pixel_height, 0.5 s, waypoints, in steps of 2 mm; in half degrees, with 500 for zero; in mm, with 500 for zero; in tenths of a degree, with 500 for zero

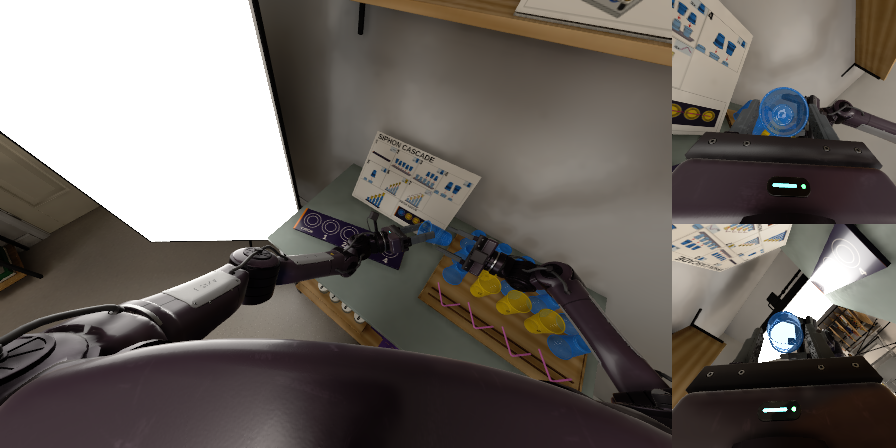R 342 604 354, -77 14 63, -37 71 -60, 60. L 272 586 375, 97 -13 20, 8 -61 -79, 68. Base. Camera 1563, 0 83 56, 100 0 0

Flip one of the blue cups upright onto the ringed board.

R456244469502510471500 L397223487495487519499 B500500500
